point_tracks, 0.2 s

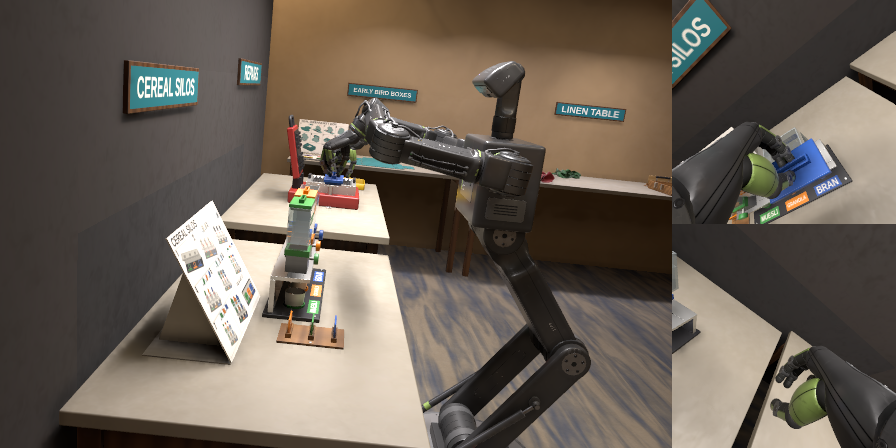R 22 -179 2185, -9 97 22, -99 -11 5, 22, tips 15 28 124, 24 65 125, 6 66 125, -10 40 66, -22 39 60. L -5 -159 1874, -9 97 24, 100 9 3, 8, tips 15 -35 124, 24 -57 126, 7 -58 125, -10 -42 56, -22 -41 51. Base. Camera 605, 10 -97 -22
0: (344.4, 139.6, 2.158)
1: (347.0, 173.7, 2.184)
2: (335.3, 172.4, 2.186)
3: (0.015, 0.028, 0.124)
4: (0.024, 0.065, 0.125)
5: (0.006, 0.066, 0.125)
6: (-0.010, 0.040, 0.066)
7: (-0.022, 0.039, 0.060)
10: (336.9, 132.3, 1.845)
11: (337.7, 171.8, 1.874)
12: (328.7, 171.0, 1.874)
13: (0.015, -0.035, 0.124)
14: (0.024, -0.057, 0.126)
15: (0.007, -0.058, 0.125)
16: (-0.010, -0.042, 0.056)
17: (-0.022, -0.041, 0.051)
base: (0.000, 0.000, 0.000)

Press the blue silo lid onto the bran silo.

0: (344.4, 139.7, 2.158)
1: (347.0, 173.9, 2.184)
2: (335.3, 172.6, 2.186)
4: (0.024, 0.066, 0.126)
10: (323.8, 128.0, 1.828)
11: (323.6, 167.8, 1.856)
12: (317.1, 167.2, 1.856)
13: (0.017, -0.056, 0.117)
14: (0.021, -0.047, 0.122)
15: (0.005, -0.048, 0.121)
17: (-0.021, -0.041, 0.051)
